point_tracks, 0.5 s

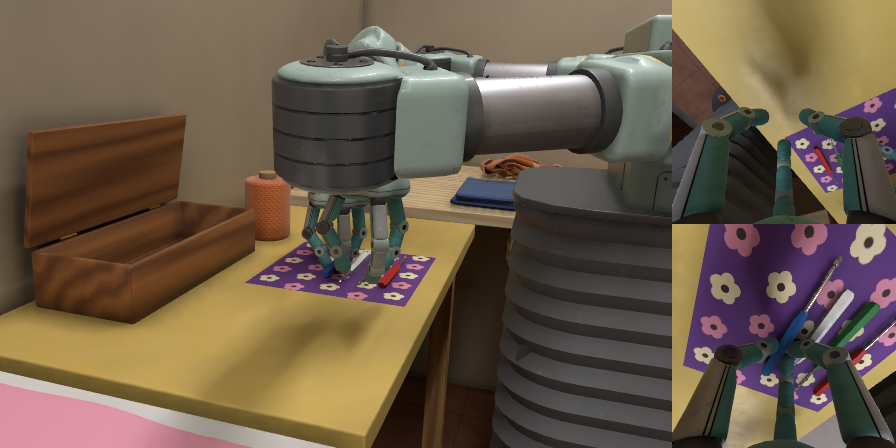R 1 57 975, -3 97 25, 94 11 -31, 9, tips 0 -16 147, 8 8 144, -7 8 144. L 38 51 779, -3 97 25, -94 -11 31, 40, tips 0 28 146, 24 -14 146, -24 -14 146. Base. Camera 316, 3 -97 -25
0: (338.2, 184.0, 0.945)
1: (327.2, 258.7, 0.979)
2: (344.7, 261.0, 0.970)
3: (0.000, -0.016, 0.147)
4: (0.008, 0.008, 0.144)
5: (-0.007, 0.008, 0.144)
10: (369.9, 168.3, 0.750)
11: (342.9, 260.8, 0.789)
12: (389.4, 266.9, 0.770)
13: (0.000, 0.028, 0.146)
14: (0.024, -0.014, 0.146)
15: (-0.024, -0.014, 0.146)
base: (0.000, 0.000, 0.000)

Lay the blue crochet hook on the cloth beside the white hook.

0: (336.6, 179.1, 0.944)
1: (317.7, 253.0, 0.983)
2: (351.3, 257.4, 0.965)
3: (0.000, -0.028, 0.147)
4: (0.024, 0.014, 0.147)
5: (-0.024, 0.014, 0.147)
10: (384.7, 170.3, 0.788)
11: (361.4, 263.2, 0.811)
12: (407.5, 261.3, 0.816)
15: (-0.025, -0.015, 0.147)
